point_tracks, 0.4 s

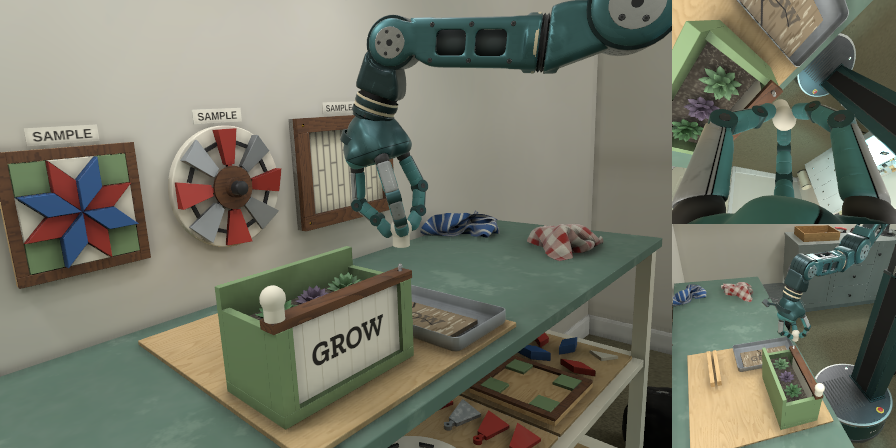R 89 1 697, 29 95 6, 80 -21 -56, 23, tips 0 -20 152, 17 10 152, -18 10 152. Base. Camera 361, -7 -98 -21
0: (374.0, 141.3, 0.690)
1: (385.4, 226.7, 0.709)
2: (412.2, 220.2, 0.685)
3: (0.000, -0.020, 0.152)
4: (0.017, 0.010, 0.152)
5: (-0.018, 0.010, 0.152)
base: (0.000, 0.000, 0.000)

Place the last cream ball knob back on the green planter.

0: (373.7, 144.5, 0.691)
1: (389.6, 228.6, 0.706)
2: (407.0, 224.5, 0.690)
3: (0.000, -0.012, 0.148)
4: (0.008, 0.004, 0.147)
5: (-0.008, 0.002, 0.147)
